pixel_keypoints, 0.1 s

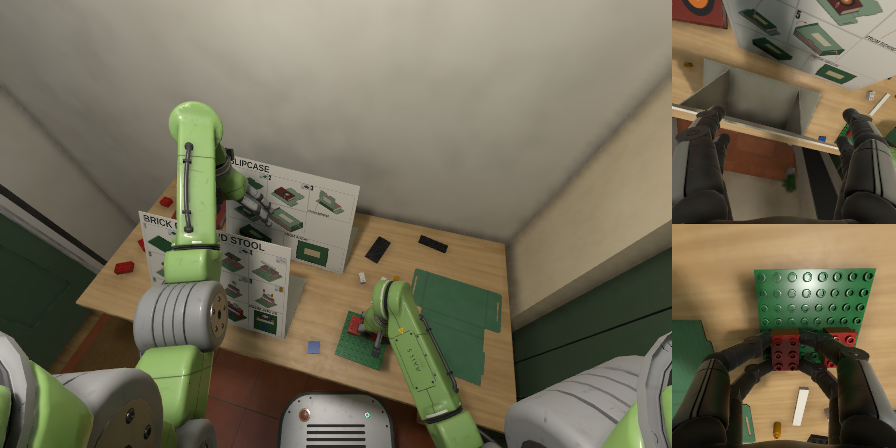R 117 300 805, 0 57 82, -95 -26 17, 25, tips 18 -18 146, 18 23 146, -18 22 146, -18 -19 146. L -234 -19 697, 0 57 82, 100 0 -1, 126, tips 18 74 147, 18 -74 147, -18 -74 147, -18 74 147. Base. Head 0 55. Camera 863, 0 -57 -82

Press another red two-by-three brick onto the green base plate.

R547640504546663505535658502t500525488i500463481m500463480r500536480 L386435500 B500500500 E501500
